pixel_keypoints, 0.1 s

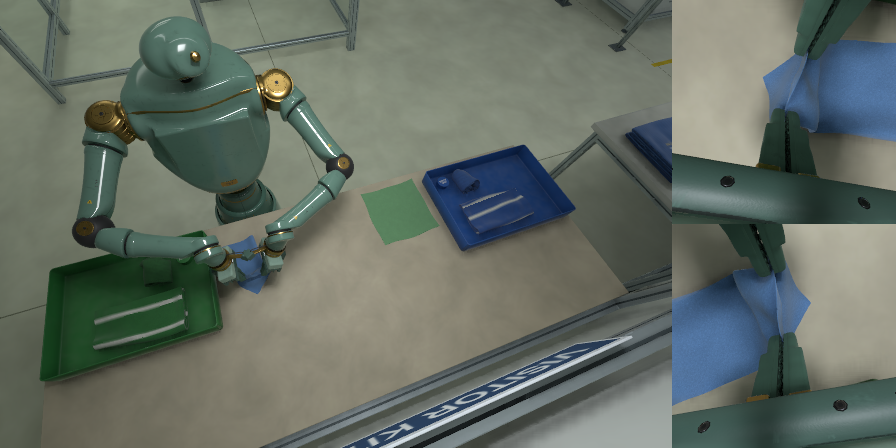R -322 180 1035, 22 52 83, 32 76 -56, 2. L -248 163 1048, -38 66 65, -37 -75 55, 2. Base. Camera 1094, 4 -46 -89

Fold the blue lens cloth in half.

R386553501404569503405580497 L435534502426560504429572499 B500500500
